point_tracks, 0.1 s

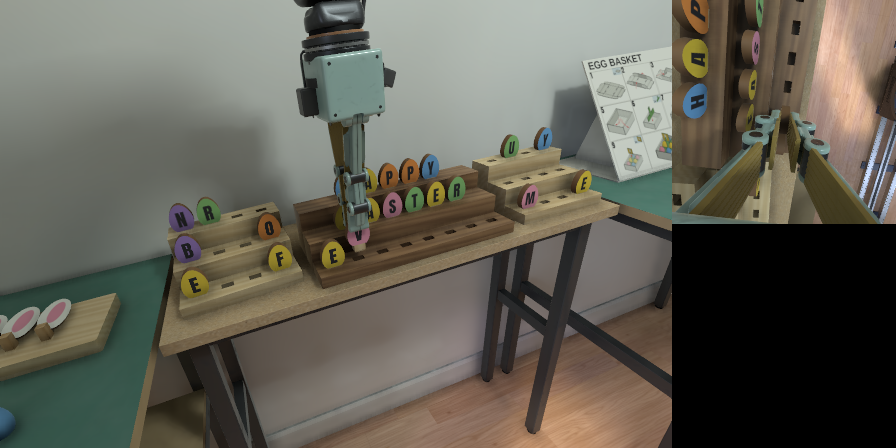R 32 -15 558, 13 89 44, 31 39 -87, 10. Base. Camera 1144, -11 -89 -44
0: (346.0, 142.0, 0.505)
1: (350.8, 210.7, 0.572)
2: (357.5, 217.4, 0.545)
base: (0.000, 0.000, 0.000)

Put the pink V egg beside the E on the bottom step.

0: (346.1, 148.0, 0.508)
1: (351.2, 216.8, 0.570)
2: (355.6, 221.4, 0.553)
